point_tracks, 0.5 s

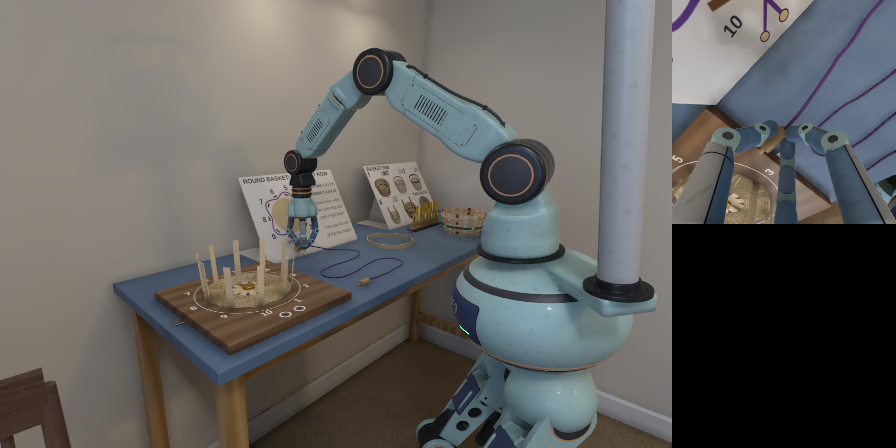R -100 64 1147, 1 97 22, 90 9 -43, 7, tips 0 -16 146, 6 6 143, -5 8 143. Base. Camera 1198, 0 -97 -23
0: (301.2, 205.4, 1.120)
1: (298.7, 243.5, 1.152)
2: (306.3, 244.4, 1.141)
3: (0.000, -0.016, 0.146)
4: (0.006, 0.006, 0.143)
5: (-0.005, 0.008, 0.143)
base: (0.000, 0.000, 0.000)

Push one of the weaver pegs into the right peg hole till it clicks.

0: (302.9, 192.8, 1.109)
1: (294.4, 231.7, 1.132)
2: (304.7, 233.7, 1.112)
3: (0.000, 0.011, 0.130)
4: (-0.018, -0.011, 0.121)
5: (0.018, -0.010, 0.122)
